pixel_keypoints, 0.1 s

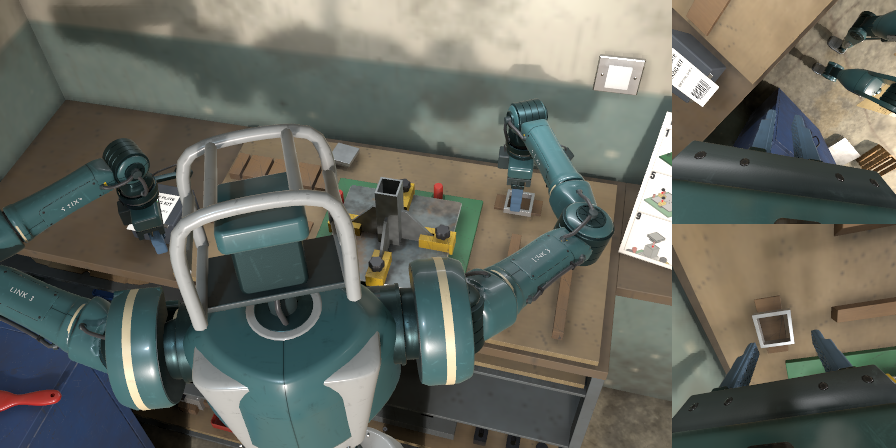R 383 -69 1601, 9 65 75, -22 75 -63, 74. L -329 31 1413, 9 65 75, 28 71 -65, 24. Base. Camera 1280, -9 -65 -76

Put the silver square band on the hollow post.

R687387508685425507679471509 L306459500 B500500500
